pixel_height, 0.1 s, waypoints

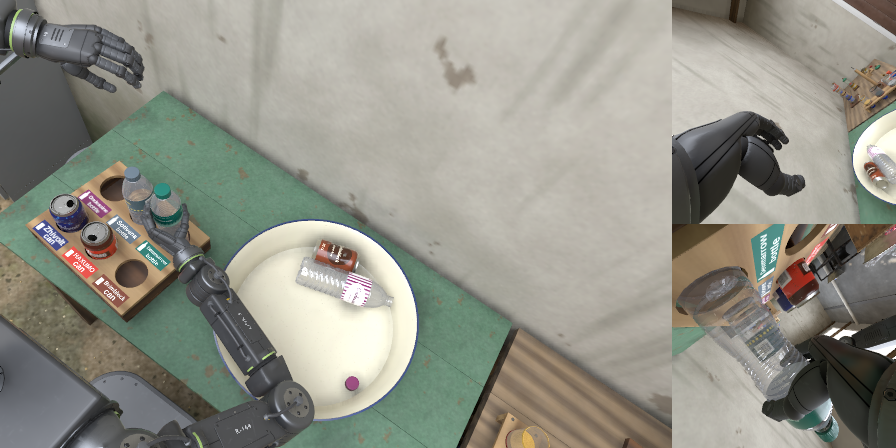R -200 936 536, -5 -16 99, -100 9 -4, 50, tips 13 9 104, 17 72 106, 3 71 105, -10 71 103, -24 72 91. L -229 581 546, 61 78 11, -78 59 20, 45, tips 13 -11 104, 18 -68 105, 3 -68 105, -11 -69 102, -23 -70 92. Base. Camera 1119, 16 86 49, 98 -18 0

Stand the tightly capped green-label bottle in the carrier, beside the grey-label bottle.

R168207182499500501486t499512499i500495500m500496500r500497500l501500500 L120083537500501500501t501500500i500500500m500500500r500500500l500500500 B500500500
